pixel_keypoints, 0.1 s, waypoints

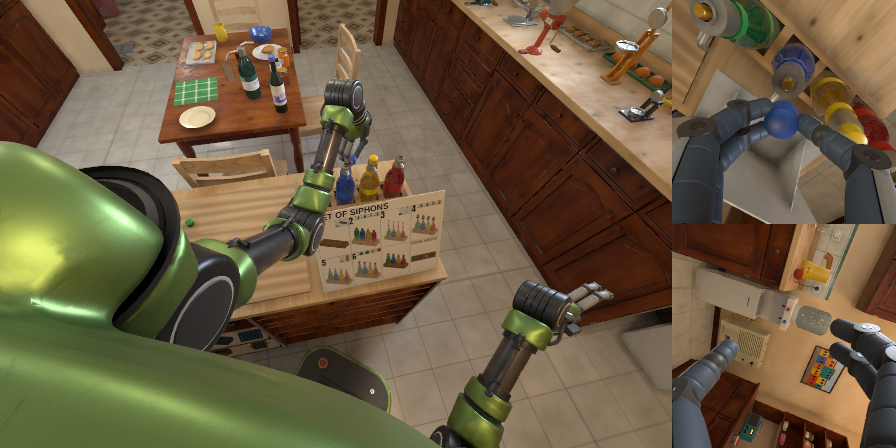R 607 198 625, 94 -8 33, 12 -82 -55, 80, tips 0 -49 145, 12 47 146, -12 48 146. L 52 -216 841, -8 59 80, 71 -53 46, 19, tips 0 18 144, 12 -18 146, -12 -19 146. Base. Camera 885, 0 -53 -85

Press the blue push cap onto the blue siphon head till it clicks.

R716636500734642502763598497t500499500i500500500m500501500 L520351501518398497513402505t500481492i500515494m500517493 B500500500
